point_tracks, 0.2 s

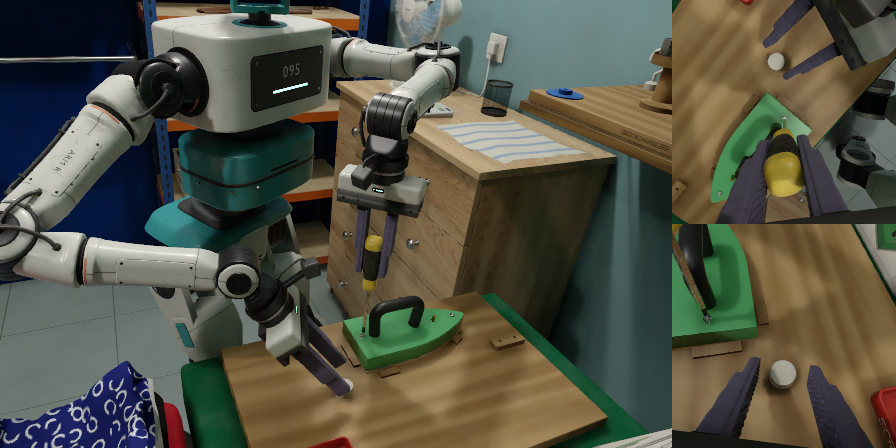R 4 249 845, 56 70 45, 9 49 -87, 51. L 60 70 855, -7 87 49, -94 -22 25, 29. Base. Camera 1395, 7 -87 -49
0: (294.7, 328.7, 0.792)
1: (335.7, 356.8, 0.876)
2: (339.6, 388.6, 0.814)
10: (378.8, 201.5, 0.796)
11: (356.9, 261.4, 0.861)
12: (384.8, 268.2, 0.849)
base: (0.000, 0.000, 0.000)

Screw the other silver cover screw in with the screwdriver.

0: (294.7, 328.7, 0.792)
1: (335.6, 356.8, 0.876)
2: (339.6, 388.6, 0.815)
10: (378.9, 201.2, 0.796)
11: (364.9, 264.8, 0.853)
12: (376.4, 264.3, 0.857)
